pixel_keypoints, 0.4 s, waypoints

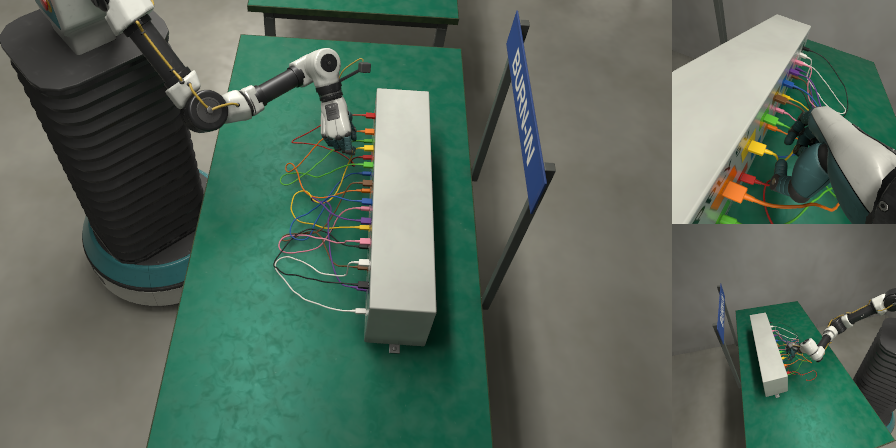R 47 -200 1632, 37 55 75, -6 82 -57, 12, tips 17 28 107, 17 66 108, 6 44 74, -10 41 66, -21 39 59. Base. Camera 1344, 3 -57 -82

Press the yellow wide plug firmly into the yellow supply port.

R500336500517378498517389501t501505500i501493500m499500500r499500500l500500500 B500500500
